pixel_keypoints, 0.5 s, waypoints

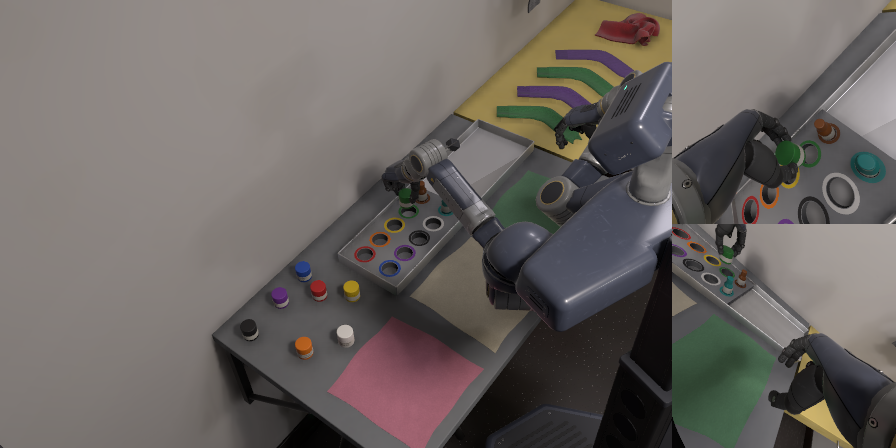R 598 -193 1797, 10 68 72, -78 -39 48, 46, tips 15 16 124, 24 77 125, 7 77 125, -10 40 66, -22 39 59. L 181 -77 1856, 12 69 72, 58 54 -61, 31, tips 15 -22 124, 24 -69 125, 6 -69 125, -10 -43 56, -22 -42 51. Base. Camera 2207, -11 -68 -72

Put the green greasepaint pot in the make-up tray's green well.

R743327500750392499722376501t500499500i500500500r500500500l500500499 L568408515575465517566453512t501486497i499508498m500506498r500500500l501501500 B500500500
